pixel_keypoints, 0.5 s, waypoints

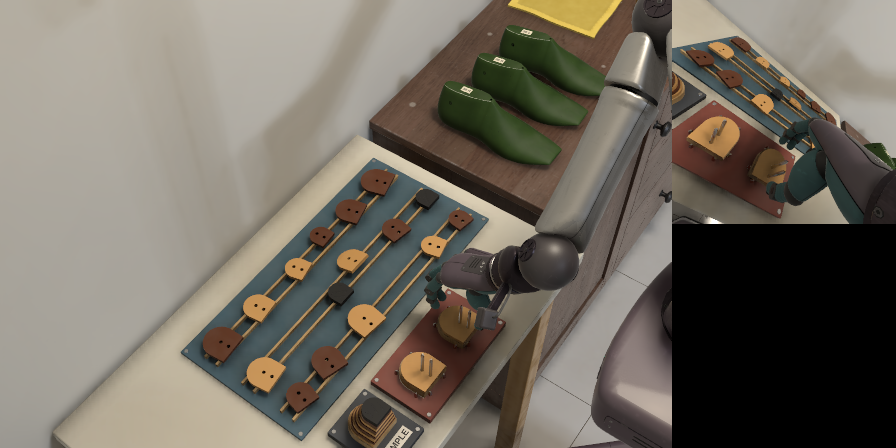R 188 132 1358, 5 61 79, -79 -46 41, 58, tips 15 10 124, 24 83 125, 6 83 125, -10 42 57, -22 41 52. Base. Camera 1211, -6 -62 -78

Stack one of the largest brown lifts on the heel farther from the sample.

R605464498623558498578519499t500500500i500500500m500500500r500498507l501498506 B500500500
